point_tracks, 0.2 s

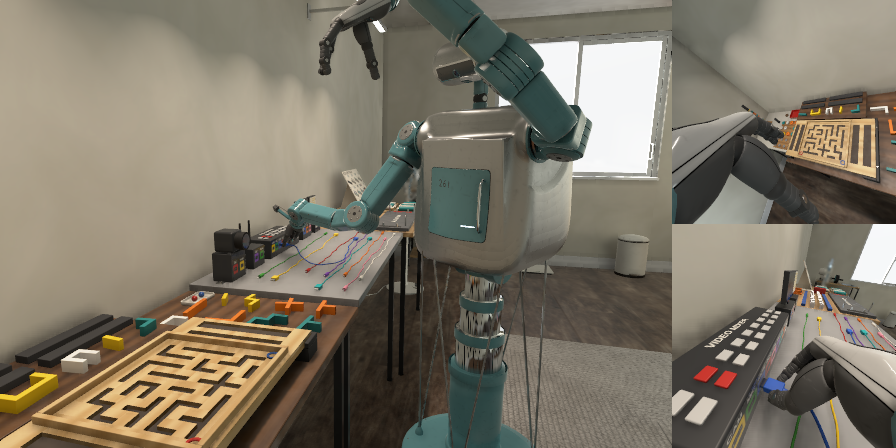R -201 77 1778, -49 79 36, 39 -17 91, 5, tips 16 33 124, 15 61 125, 7 46 62. L 27 -287 823, 0 98 18, 83 -10 55, 96, tips 15 12 123, 21 -106 124, 4 -106 125. Base. Camera 436, 0 -98 -18
0: (299.1, 218.5, 1.734)
1: (283.9, 242.8, 1.766)
2: (286.9, 241.4, 1.789)
3: (0.016, 0.033, 0.124)
4: (0.015, 0.061, 0.125)
5: (0.007, 0.046, 0.062)
10: (349.7, 1.0, 0.801)
11: (373.7, 72.5, 0.855)
12: (323.6, 66.9, 0.790)
13: (0.015, 0.012, 0.123)
14: (0.021, -0.106, 0.124)
15: (0.004, -0.106, 0.125)
base: (0.000, 0.000, 0.000)

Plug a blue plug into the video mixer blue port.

0: (298.5, 218.5, 1.735)
1: (283.6, 242.6, 1.769)
2: (286.0, 241.6, 1.788)
3: (0.020, 0.056, 0.115)
4: (0.020, 0.038, 0.115)
5: (0.007, 0.045, 0.063)
10: (349.3, 1.1, 0.801)
11: (373.4, 72.6, 0.855)
12: (323.2, 67.1, 0.791)
